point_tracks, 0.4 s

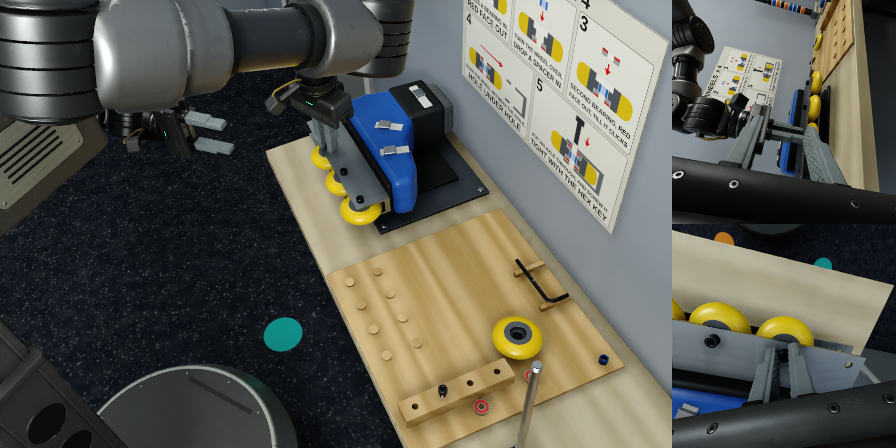R -15 -149 1180, 12 66 74, -72 -46 53, 12. L -202 -156 1145, 91 22 -35, 13 65 75, 46. Camera 1605, -13 -66 -74
0: (317.6, 88.4, 1.090)
1: (333.2, 145.2, 1.171)
2: (320.8, 138.4, 1.188)
10: (166.2, 124.0, 1.187)
11: (226.0, 149.2, 1.169)
12: (216.4, 121.2, 1.120)

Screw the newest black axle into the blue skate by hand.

0: (317.4, 88.7, 1.090)
1: (336.2, 146.9, 1.167)
2: (318.1, 136.9, 1.192)
10: (166.3, 124.0, 1.188)
11: (226.0, 149.1, 1.170)
12: (216.4, 121.2, 1.121)
